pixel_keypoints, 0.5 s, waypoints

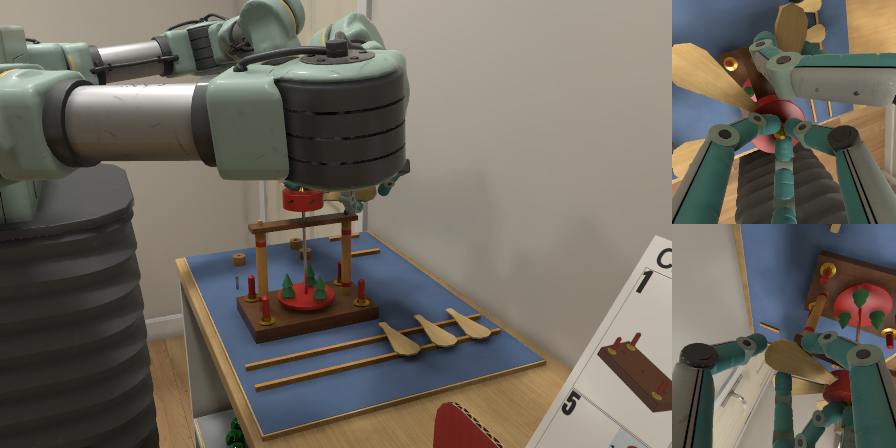R 43 -50 854, 12 63 76, -99 15 3, 40, tips 0 -27 146, 24 14 146, -25 14 146. L -49 -66 852, 18 98 9, 59 -3 -81, 8, tips 0 9 146, 12 -6 146, -12 -7 146. Base. Camera 447, 0 -95 -32

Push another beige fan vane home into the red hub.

R520350489549437490507447491t500498500i500500500m501500500 L452313500471431503464434496t499498499i494503497m506501498 B500500500
